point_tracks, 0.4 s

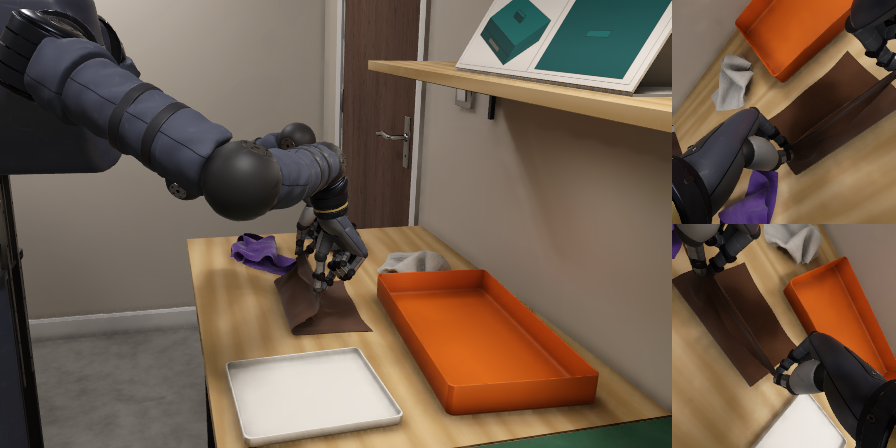R -22 108 1152, -37 93 3, 75 27 60, 0, tips 15 38 126, 18 53 126, 6 45 63, -10 43 56, -22 42 51. L -65 54 1331, -43 88 20, -89 -38 -24, 0, tips 14 -39 125, 16 -53 126, 6 -45 63, -10 -43 56, -22 -42 51. Base. Camera 520, 2 -96 -28
0: (347.5, 221.0, 1.148)
1: (317.8, 283.3, 1.146)
2: (326.5, 285.8, 1.158)
3: (0.015, 0.038, 0.126)
4: (0.018, 0.053, 0.126)
5: (0.006, 0.045, 0.063)
6: (-0.010, 0.043, 0.056)
7: (-0.022, 0.042, 0.051)
10: (328.6, 197.3, 1.307)
11: (298.6, 248.0, 1.329)
12: (307.5, 251.7, 1.334)
13: (0.014, -0.039, 0.125)
14: (0.016, -0.053, 0.126)
15: (0.006, -0.045, 0.063)
16: (-0.010, -0.043, 0.056)
17: (-0.022, -0.042, 0.051)
base: (0.000, 0.000, 0.000)

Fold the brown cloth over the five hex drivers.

0: (355.4, 229.5, 1.157)
1: (325.3, 291.1, 1.154)
2: (333.8, 293.6, 1.166)
3: (0.016, 0.052, 0.121)
4: (0.019, 0.041, 0.122)
10: (335.6, 204.5, 1.316)
11: (305.1, 254.4, 1.337)
12: (313.9, 258.1, 1.342)
13: (0.016, -0.052, 0.121)
14: (0.018, -0.041, 0.121)
17: (-0.021, -0.041, 0.051)
